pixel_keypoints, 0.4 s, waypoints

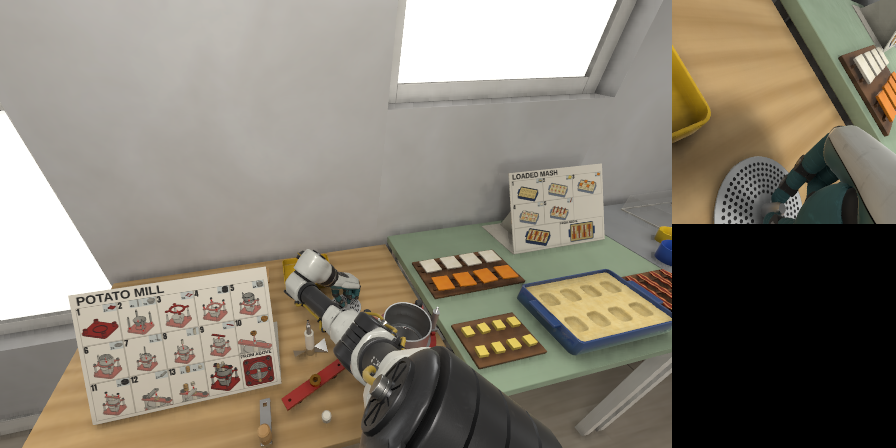R 31 247 924, 10 90 43, 82 -31 47, 1, tips 15 35 124, 16 56 126, 7 45 64, -10 42 56, -22 42 51. Base. Camera 746, 0 -83 -56

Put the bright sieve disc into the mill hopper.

R505543459506593464509591460t502513496i502486495m500500500r499502499l500500500 B500500500
